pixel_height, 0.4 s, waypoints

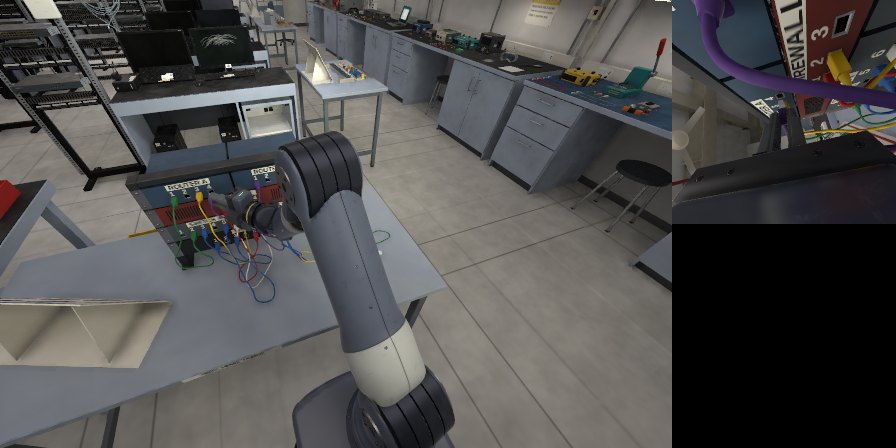R -333 463 557, -90 0 43, 0 100 1, 12. Base. Head -20 45. Camera 753, 0 71 71, 100 0 0

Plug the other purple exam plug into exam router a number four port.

R215197289500500500488
